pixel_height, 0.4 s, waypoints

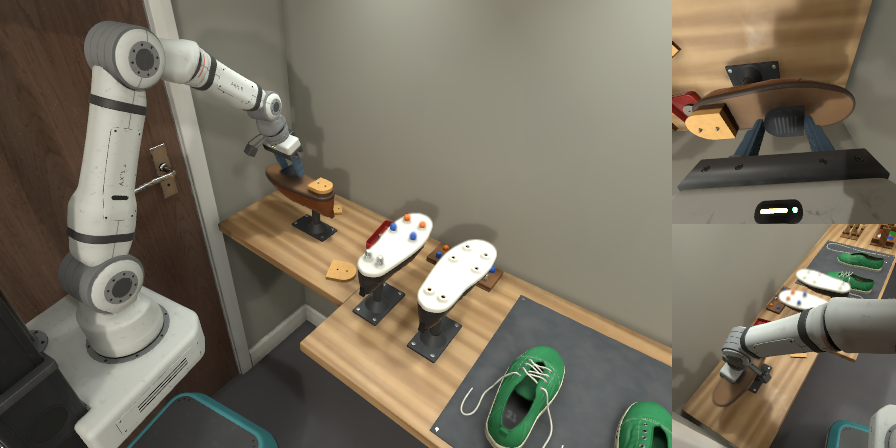R -131 594 1049, 22 94 25, -76 0 65, 57. Camera 778, -1 60 80, 100 1 0

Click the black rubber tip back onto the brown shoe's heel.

R296163207500500500492
